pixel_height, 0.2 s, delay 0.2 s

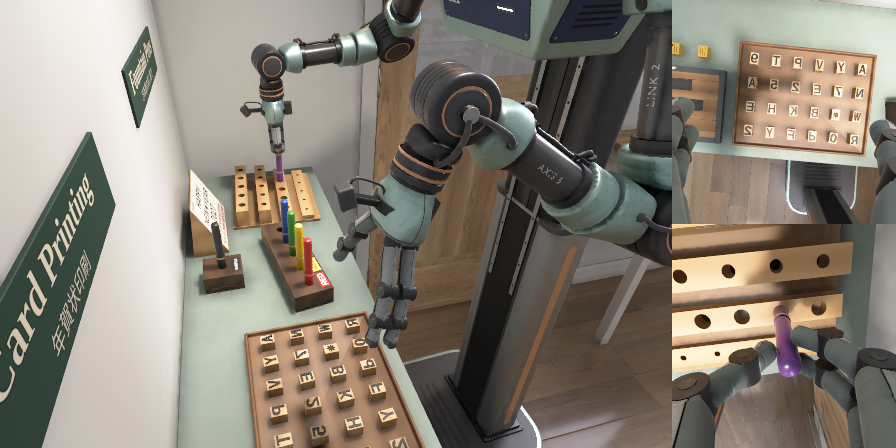R -155 496 1086, 2 100 8, -16 -8 98, 10, tips 0 -14 144, 12 13 145, -12 13 146. L 30 356 387, -35 93 -11, -29 0 96, 126, tips 0 75 145, 12 -74 147, -12 -74 147. Base. Camera 625, 0 56 83, 100 0 0

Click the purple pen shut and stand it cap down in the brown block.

R278164082493500502512t500494501i500506501m500506500 L359287269 B500500500
